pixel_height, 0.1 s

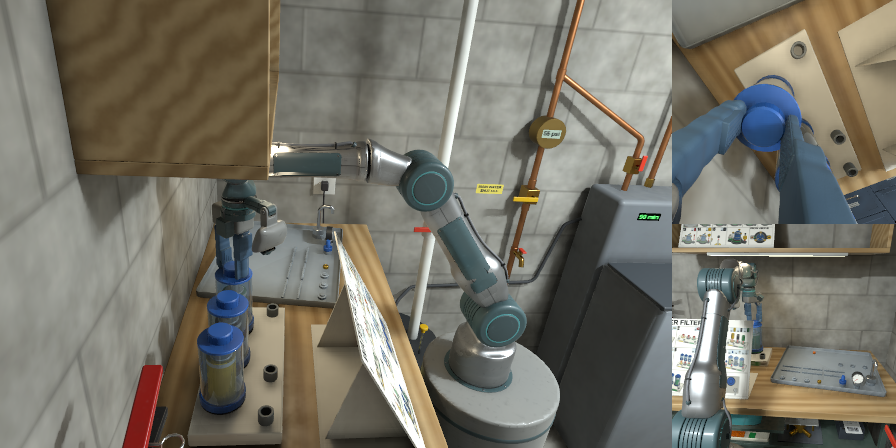R -170 524 849, 1 100 0, 78 -1 -63, 41. Base. Camera 720, 3 42 91, 100 -7 0

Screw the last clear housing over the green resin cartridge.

R234272196500554502490 B500500500
